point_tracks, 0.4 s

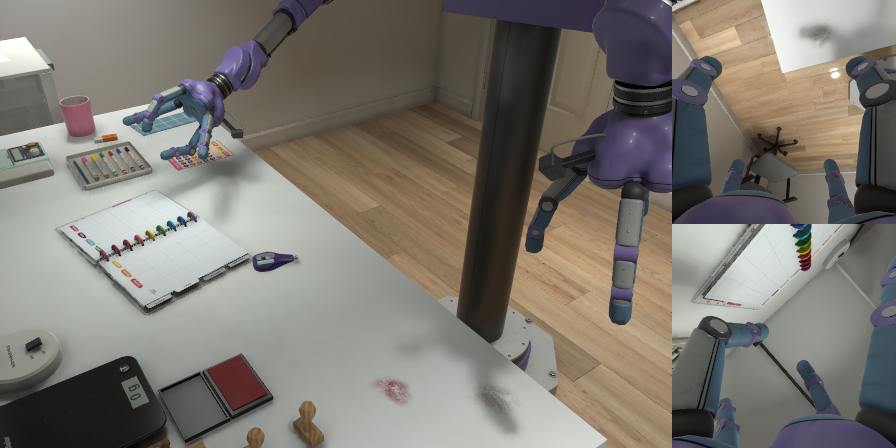R -395 -187 1347, -62 69 -38, -25 -63 -73, 62, tips 0 -41 179, 144 0 160, 0 40 179, -138 0 165. L 347 33 714, 17 85 49, -88 -10 47, 195, tips 0 110 179, 110 0 179, 0 -110 179, -110 0 179. Camera 726, -1 -84 -55
0: (195.6, 105.6, 1.392)
1: (166.0, 152.1, 1.377)
2: (148.7, 125.2, 1.317)
3: (0.000, -0.041, 0.179)
4: (0.144, 0.000, 0.160)
5: (0.000, 0.040, 0.179)
6: (-0.138, 0.000, 0.165)
10: (638.1, 158.5, 0.655)
11: (535.6, 240.2, 0.765)
12: (738.7, 263.1, 0.663)
13: (0.000, 0.110, 0.179)
14: (0.110, 0.000, 0.179)
15: (0.000, -0.110, 0.179)
16: (-0.110, 0.000, 0.179)

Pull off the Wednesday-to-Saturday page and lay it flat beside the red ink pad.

0: (201.3, 104.6, 1.361)
1: (174.4, 154.1, 1.366)
2: (149.9, 128.3, 1.314)
4: (0.146, 0.000, 0.158)
5: (0.000, 0.041, 0.179)
6: (-0.146, 0.000, 0.158)
10: (638.0, 158.4, 0.655)
11: (535.5, 240.1, 0.765)
12: (738.5, 263.1, 0.663)
